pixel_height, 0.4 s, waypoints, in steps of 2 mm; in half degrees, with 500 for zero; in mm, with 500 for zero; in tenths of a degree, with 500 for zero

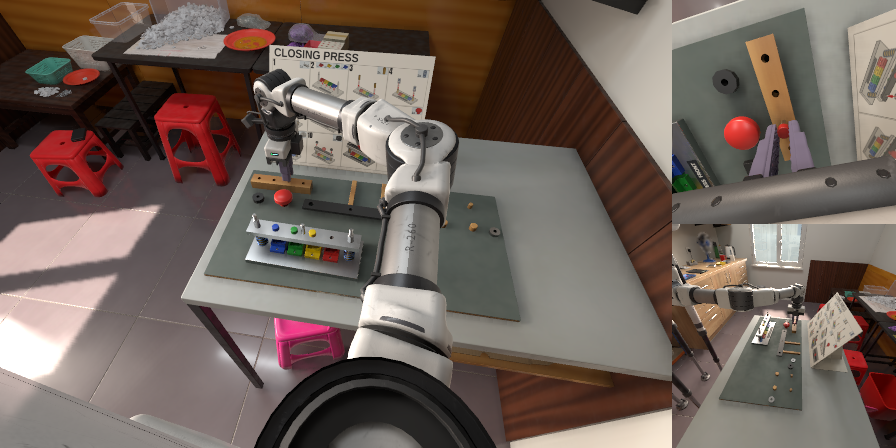R -124 552 608, 0 100 0, 19 0 98, 13. Base. Camera 1414, 0 78 63, 100 0 0

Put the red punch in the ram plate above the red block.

R295173456500500500496 B500500500
